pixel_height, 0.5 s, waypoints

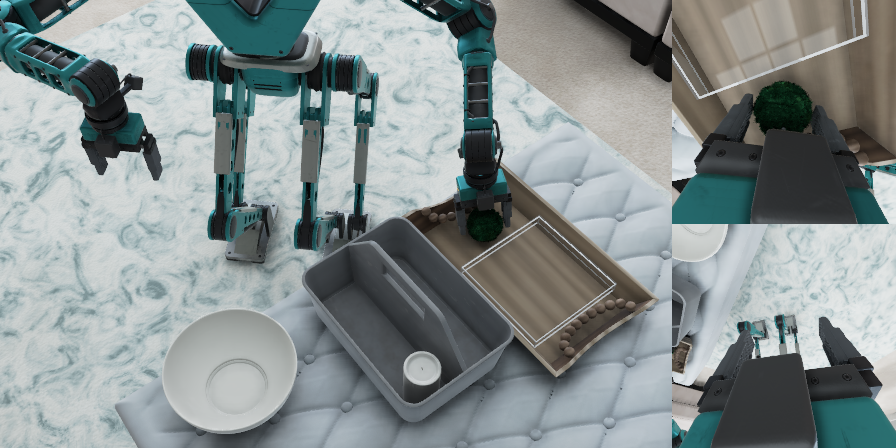R -433 1081 954, 0 100 0, -99 0 17, 94. L 239 1383 1029, 12 98 -17, -99 10 -10, 84. Camera 1430, -4 80 60, 100 5 0

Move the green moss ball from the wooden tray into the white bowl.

R128167349 L484223044500499500497
